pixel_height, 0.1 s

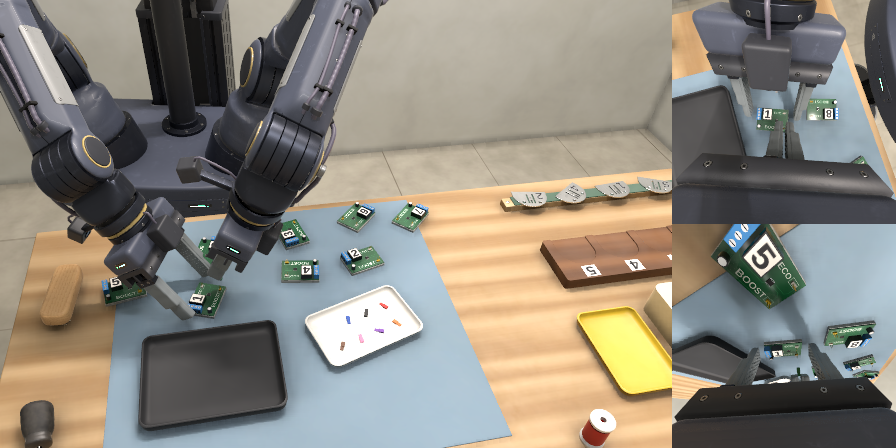R -171 613 546, 55 83 -10, 17 0 98, 69. L -137 583 559, -42 90 8, 17 0 99, 3. Camera 636, 2 67 75, 100 -4 0

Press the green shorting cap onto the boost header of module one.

R193290018500500500474 L216269045500500500497
